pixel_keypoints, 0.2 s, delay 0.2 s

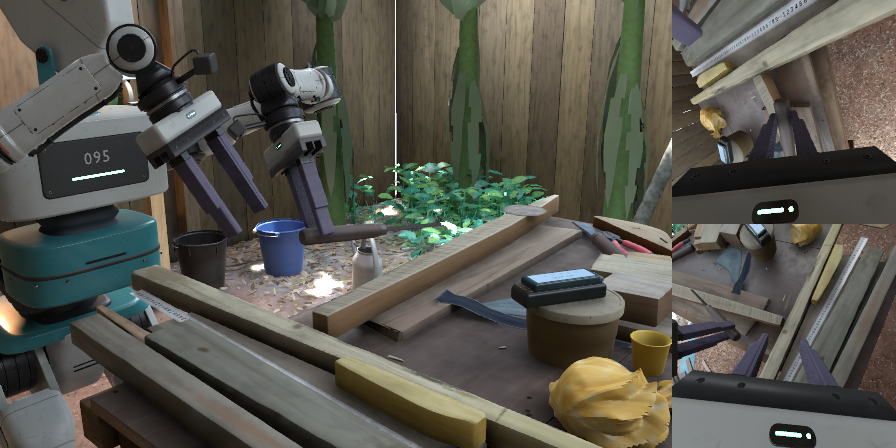R -127 -12 937, 53 82 24, -43 50 -75, 58. L -25 11 1097, 31 94 -13, -46 27 84, 26. Camera 449, -3 -96 -27

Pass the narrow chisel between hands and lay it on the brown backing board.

R358376500423464502391507498 L480414509505515516512511538
